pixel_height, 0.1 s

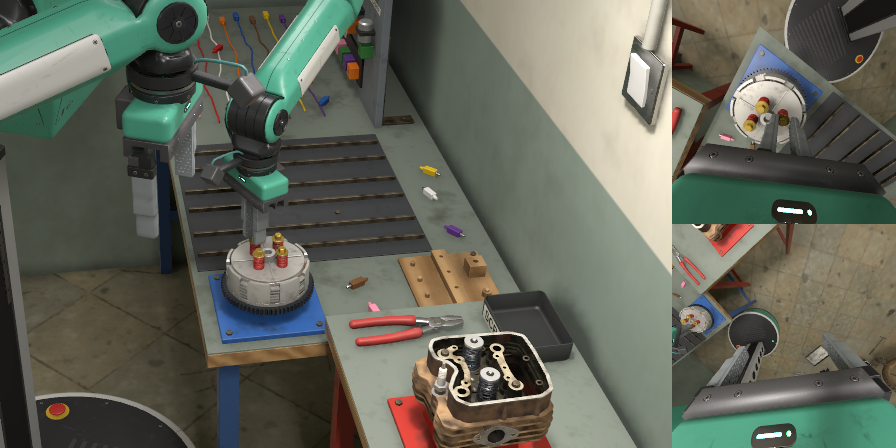R -141 636 978, 0 100 0, -20 0 -98, 110. L -73 1006 1448, 0 100 -1, -61 0 79, 17. Base. Camera 1138, 3 56 83, 100 -5 0

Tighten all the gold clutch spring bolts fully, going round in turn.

R166193502 L254232130 B500500500
